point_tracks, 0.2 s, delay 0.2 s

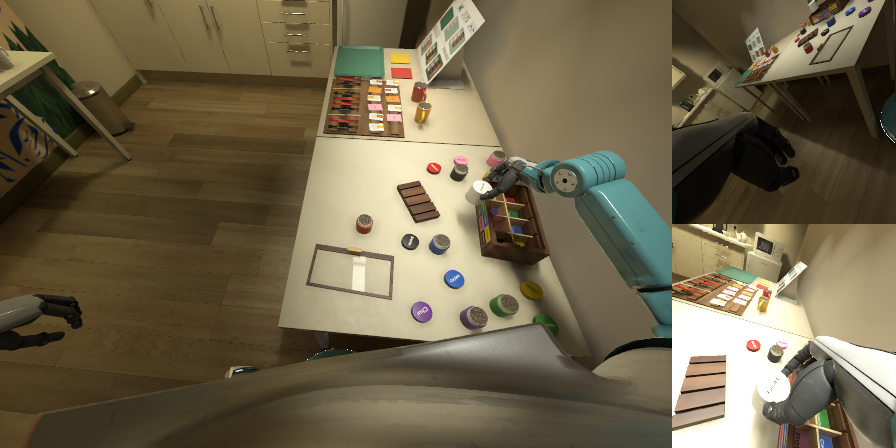R 395 -95 624, -31 39 87, 43 -76 50, 27, tips 15 17 124, 15 74 125, 6 45 63. L -509 195 445, 0 54 84, -52 72 -46, 12, tips 15 -33 124, 24 -60 125, 6 -61 125. Base. Head -9 57. Camera 620, 0 -54 -84
0: (532.7, 158.4, 0.520)
1: (484.4, 193.2, 0.613)
2: (486.4, 180.9, 0.636)
3: (0.015, 0.017, 0.124)
4: (0.015, 0.074, 0.125)
5: (0.006, 0.045, 0.063)
10: (-16.9, 313.1, 0.344)
11: (53.6, 335.6, 0.437)
12: (71.7, 319.6, 0.452)
13: (0.015, -0.033, 0.124)
14: (0.024, -0.060, 0.125)
15: (0.006, -0.061, 0.125)
base: (0.000, 0.000, 0.000)
head: (-0.157, 0.999)

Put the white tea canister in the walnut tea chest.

0: (549.1, 152.6, 0.531)
1: (498.6, 181.7, 0.635)
2: (503.5, 175.3, 0.648)
3: (0.016, 0.031, 0.122)
4: (0.016, 0.061, 0.123)
5: (0.006, 0.044, 0.063)
10: (-16.9, 313.2, 0.344)
11: (53.6, 335.6, 0.437)
12: (71.7, 319.7, 0.452)
13: (0.015, -0.032, 0.124)
